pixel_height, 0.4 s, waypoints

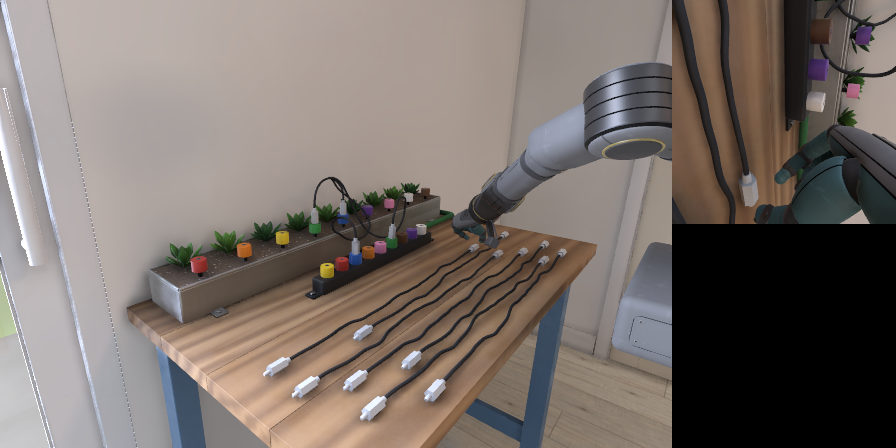R 321 317 893, 50 71 50, -73 3 68, 13, tips 13 21 104, 13 58 105, 5 36 62. Base. Camera 354, 0 30 95, 100 1 0

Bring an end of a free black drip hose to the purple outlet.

R468247007500500500501t500500500i500500500m500500500 B500500500
